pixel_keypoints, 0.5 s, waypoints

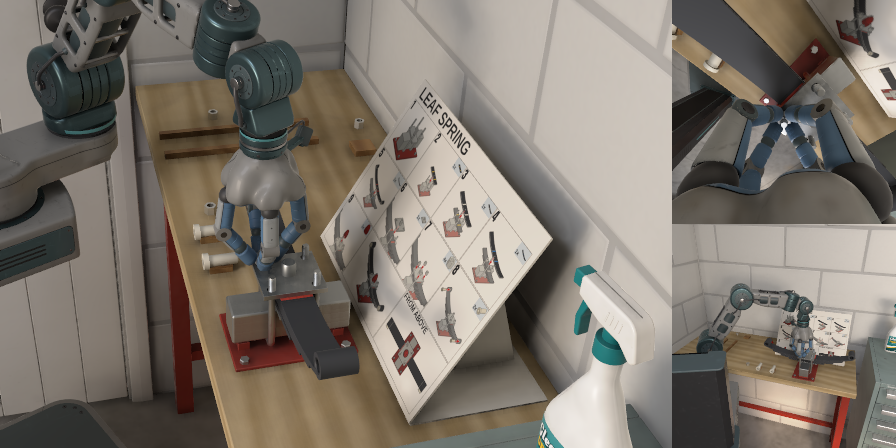R -99 37 1347, -5 83 56, 25 55 -80, 12, tips 0 -15 157, 15 0 156, 0 16 157, -16 0 157. Base. Camera 913, 5 -83 -56

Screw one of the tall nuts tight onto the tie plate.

R427426499431535495421545503t500516491i477500486m500474484r524500486 B500500500
